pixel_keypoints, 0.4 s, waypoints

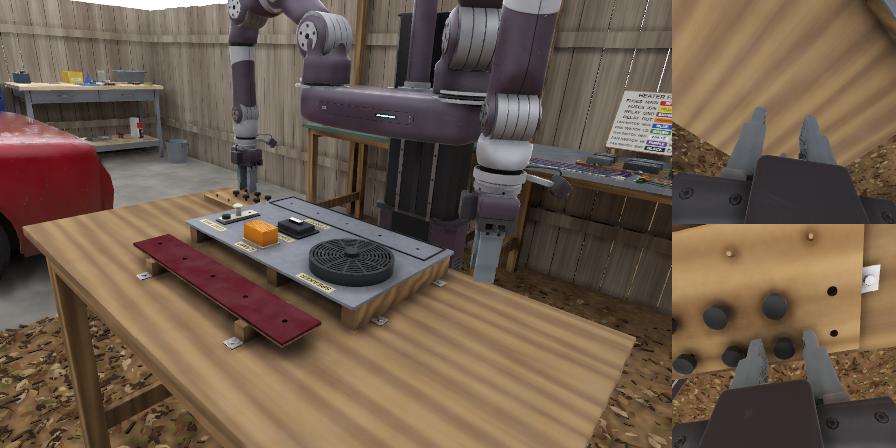R -274 -114 1337, -4 94 35, -73 -27 63, 36. L 222 66 654, -5 94 34, 19 -33 92, 35. Base. Camera 413, 5 -94 -35

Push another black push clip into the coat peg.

R410386499413444508409443491 L658450500 B500500500
